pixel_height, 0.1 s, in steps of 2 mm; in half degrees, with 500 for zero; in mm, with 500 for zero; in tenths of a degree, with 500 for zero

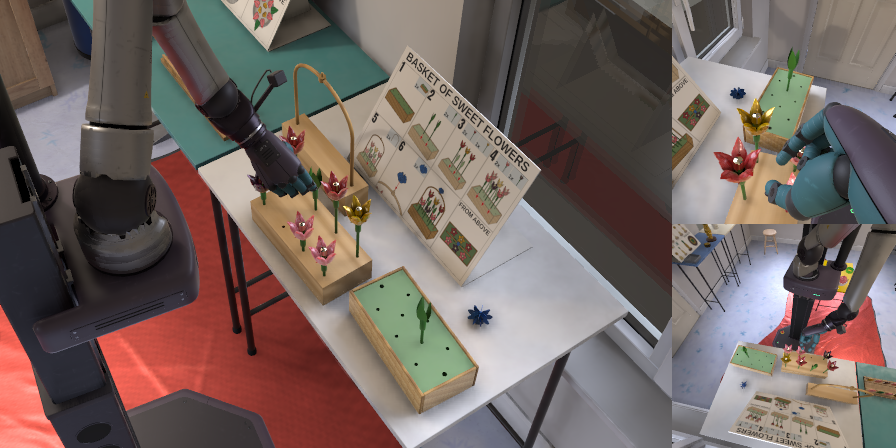R -55 1240 1097, 43 87 24, 49 0 -87, 8, tips 15 30 124, 15 63 125, 7 44 74, -10 41 66, -21 39 59. Base. Camera 2284, 0 78 62, 100 0 0

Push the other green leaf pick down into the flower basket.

R294162523496491506499t500499500i500500500m500500500r500500500l501500499 B500500500
